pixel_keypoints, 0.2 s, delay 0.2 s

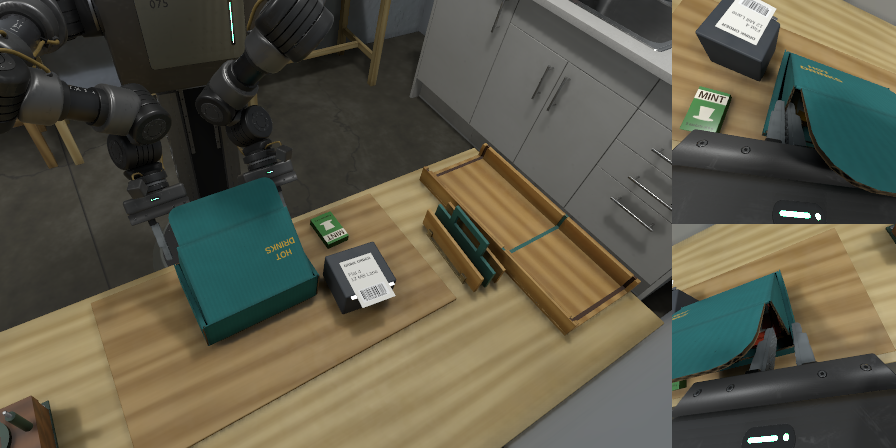R -309 52 867, 31 93 17, -89 35 -30, 23. L -114 -6 950, 32 94 15, -82 35 -46, 2. Base. Camera 871, 9 -62 -78

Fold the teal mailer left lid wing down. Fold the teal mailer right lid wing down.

R291425439325511462305519472 L427414500443497502450493499 B500500500
